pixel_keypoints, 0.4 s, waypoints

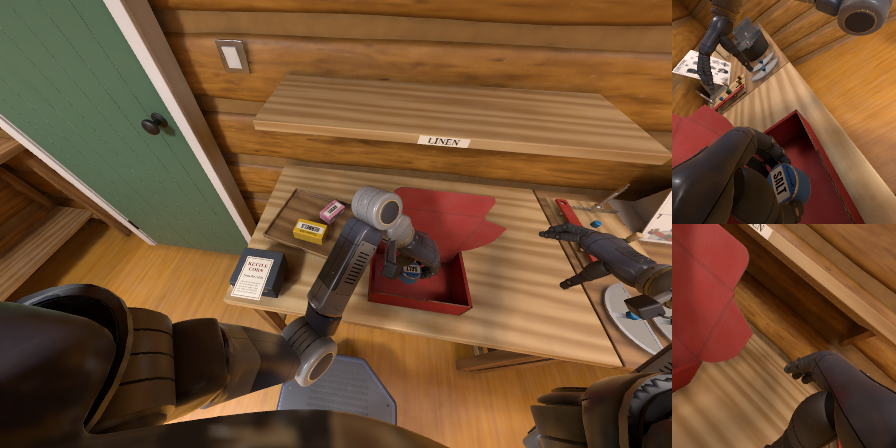R 502 78 510, -7 29 96, -10 -95 28, 96, tips 15 -12 123, 21 106 124, 4 106 125, -13 107 122, -28 104 102. L 181 116 542, 0 61 80, -100 -8 5, 40, tips 15 -19 124, 21 -74 125, 4 -75 126, -12 -69 122, -28 -71 109. Base. Head 8 53. Camera 636, 0 -60 -80

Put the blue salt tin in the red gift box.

R785535500i500500500r500500500 L597555584572585571590588569t501482496i499510498m500507498r500500500l500499500 B500500500 E499500
